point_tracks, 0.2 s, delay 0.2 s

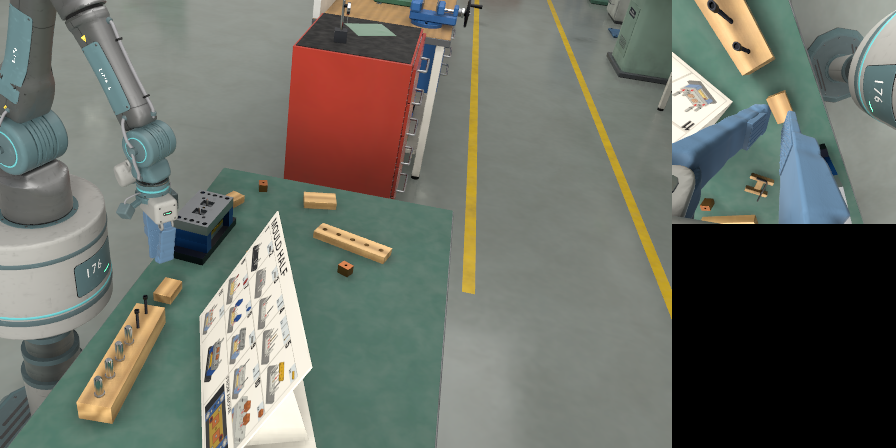R -372 59 1348, -8 85 52, -62 -45 65, 19. Base. Camera 924, 11 -84 -53
0: (153.3, 201.3, 1.286)
1: (161.4, 255.5, 1.336)
2: (153.3, 246.7, 1.361)
base: (0.000, 0.000, 0.000)

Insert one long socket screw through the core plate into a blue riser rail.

0: (139.5, 227.8, 1.217)
1: (145.8, 286.2, 1.258)
2: (142.1, 276.0, 1.288)
